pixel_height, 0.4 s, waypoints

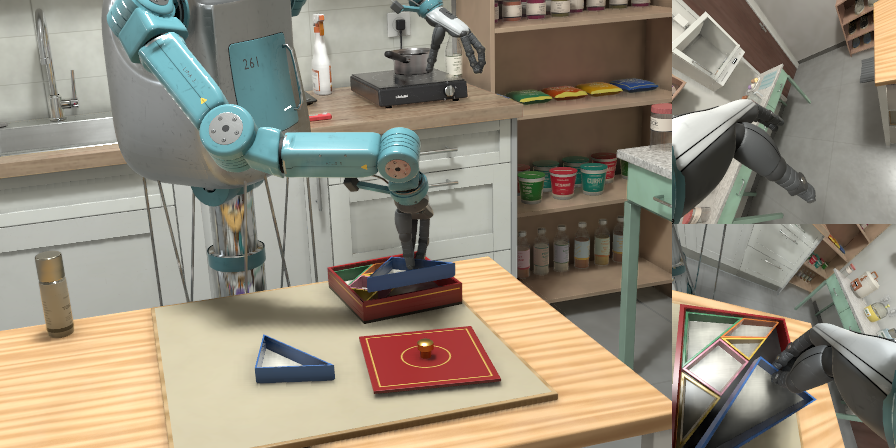R 100 558 1481, -6 99 -14, 44 15 89, 0, tips 15 39 124, 24 52 125, 7 53 125. L 251 318 2080, 0 100 0, -88 0 48, 96, tips 15 12 123, 21 -106 124, 4 -106 125. Base. Camera 641, -2 31 95, 100 6 0

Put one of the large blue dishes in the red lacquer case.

R412265071504504498500t502517494i498491496m499494496 L452066324 B500500500
